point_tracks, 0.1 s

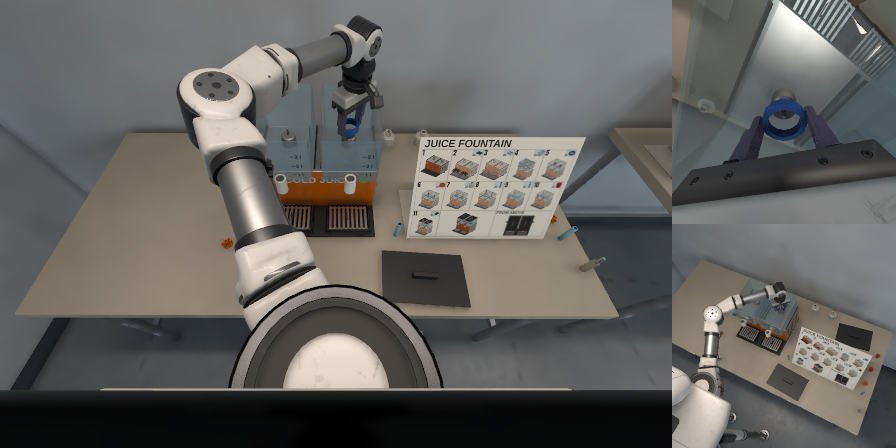R 39 -275 745, -7 46 88, -71 60 -37, 57. Base. Head 0 58. Camera 725, 0 -53 -85
0: (354.7, 84.8, 0.639)
1: (358.1, 118.1, 0.759)
2: (339.1, 130.9, 0.731)
base: (0.000, 0.000, 0.000)
head: (0.000, 1.011)

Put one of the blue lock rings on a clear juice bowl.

0: (354.2, 91.1, 0.653)
1: (356.5, 123.7, 0.771)
2: (340.3, 134.7, 0.746)
head: (0.000, 1.010)
